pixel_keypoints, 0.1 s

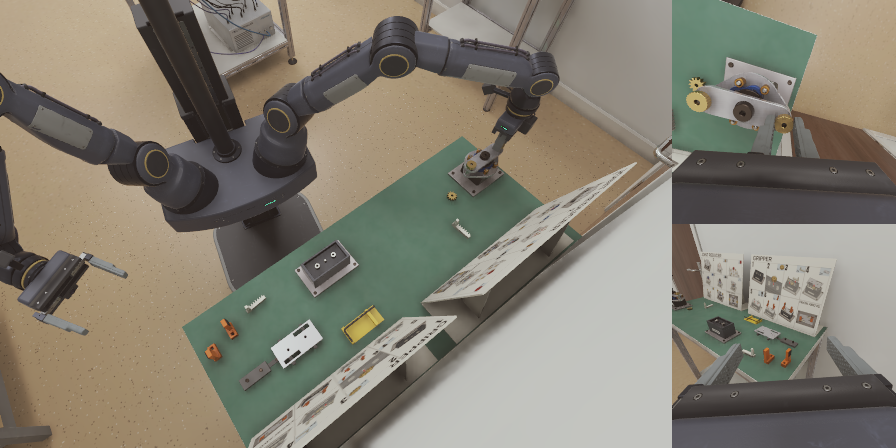R -454 148 707, 93 37 -1, -32 80 -51, 110. L 438 -216 973, 4 45 89, 67 -68 31, 23. Base. Camera 890, -4 -45 -89

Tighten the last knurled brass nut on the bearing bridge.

R209578500 L681329500666376493659380505
